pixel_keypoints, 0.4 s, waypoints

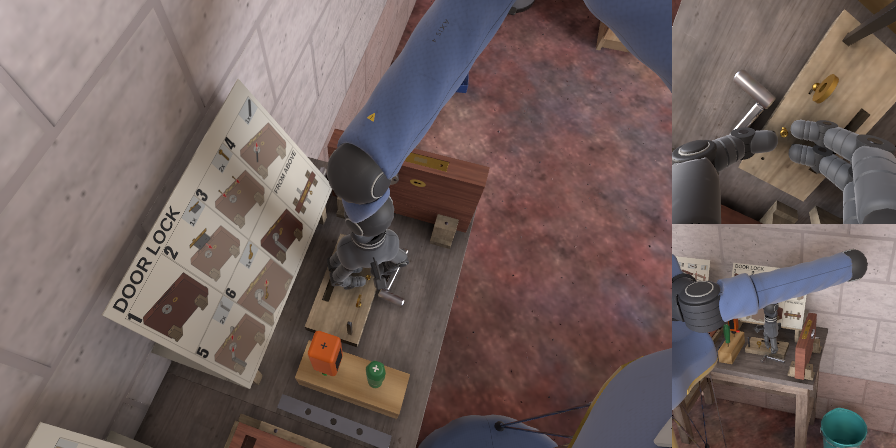R 63 102 1002, 4 46 89, -98 19 -5, 13, tips 0 -18 158, 15 17 160, -15 17 160. Base. Camera 1769, -5 -46 -89

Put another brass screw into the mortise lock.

R531537500536572500525575501t500505501i500496500m500496500 B500500500
